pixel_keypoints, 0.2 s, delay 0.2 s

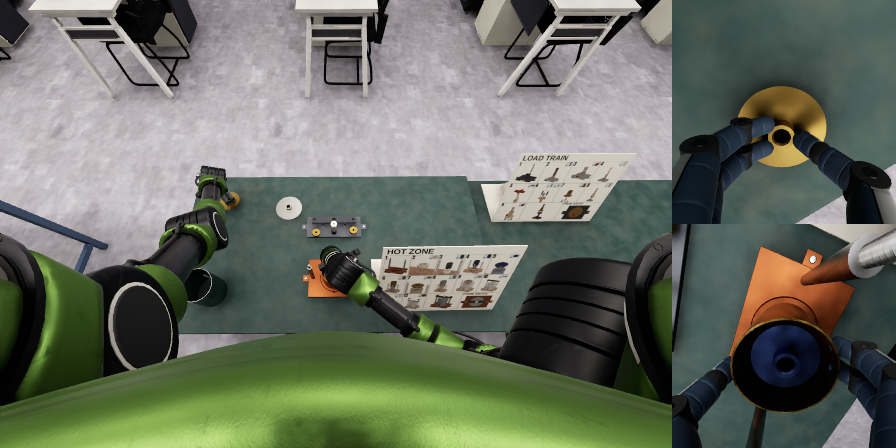R -7 157 862, 1 41 91, 45 81 -37, 79, tips 0 -48 145, 12 48 147, -12 48 146. L -456 -109 1076, 0 41 91, -67 -68 30, 16, tips 0 17 145, 12 -17 146, -12 -16 146. Base. Head 0 66. Camera 968, 0 -41 -91

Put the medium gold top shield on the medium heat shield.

R496553498489547500505591495t500492500i500507500m500506500 L385434445396457449399462453t500494498i500504498m500505499 B500500500
